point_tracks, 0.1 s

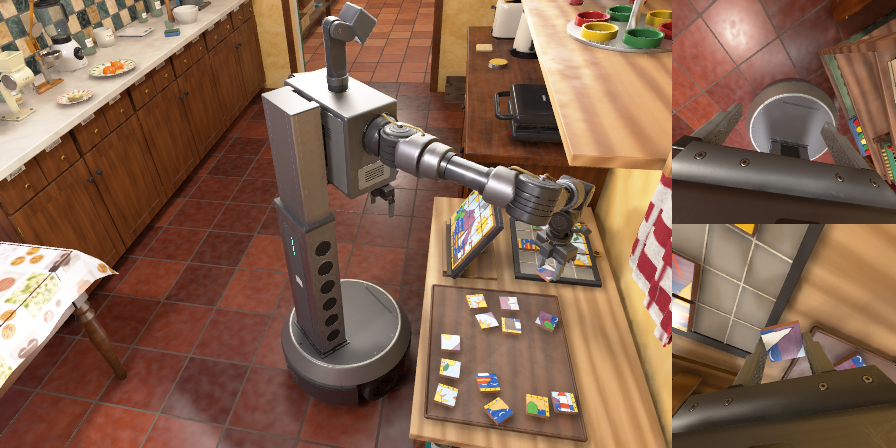R 640 139 1412, 8 78 63, 44 54 -72, 49. L 192 -69 1955, 7 78 63, 55 49 -68, 110. Base. Camera 1826, -7 -78 -63
0: (556.6, 239.0, 1.337)
1: (539.2, 262.2, 1.437)
2: (556.9, 276.2, 1.387)
10: (380.7, 182.5, 1.880)
11: (390.8, 214.0, 1.911)
12: (371.7, 199.3, 1.999)
base: (0.000, 0.000, 0.000)

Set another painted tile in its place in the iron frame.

0: (556.0, 228.3, 1.374)
1: (537.6, 253.5, 1.468)
2: (557.8, 262.9, 1.430)
10: (380.7, 182.4, 1.880)
11: (390.8, 213.9, 1.911)
12: (371.7, 199.2, 1.999)
